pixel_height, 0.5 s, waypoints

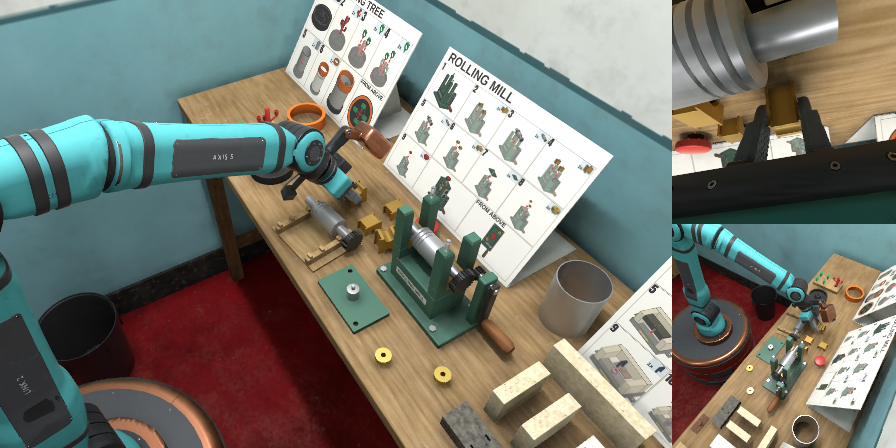R 27 767 803, 46 83 32, -58 0 82, 29. Camera 800, 0 73 68, 100 0 0

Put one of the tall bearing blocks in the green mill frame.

R352181090501501499471
